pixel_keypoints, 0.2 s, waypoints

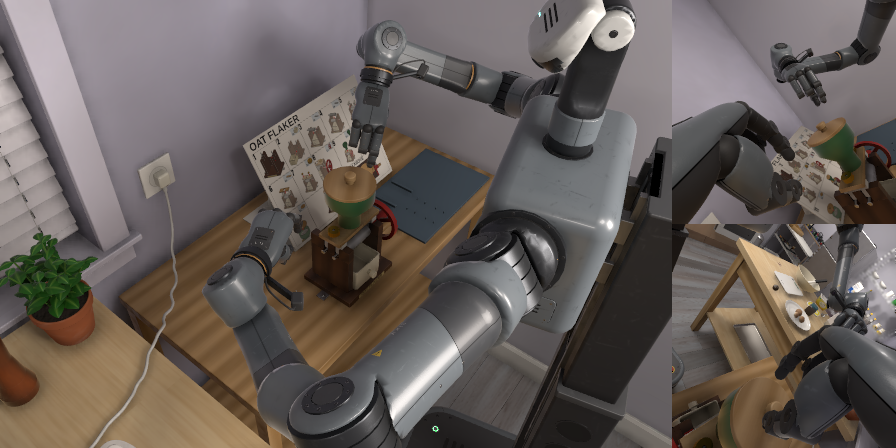R 65 -145 1202, -15 75 65, -16 63 -76, 23, tips 17 19 124, 26 73 125, 6 44 75, -13 41 66. L -82 25 1054, 16 12 98, -19 98 -9, 11, tips 17 -27 123, 25 -66 125, 6 -44 75, -13 -40 67. Base. Camera 1090, 0 -72 -69

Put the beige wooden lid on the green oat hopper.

R566308495553376497551395493t500500500i500500500m500500499r500500500 L437508500452534500456504500t500500500i500500499m500500500r500500500 B500500500
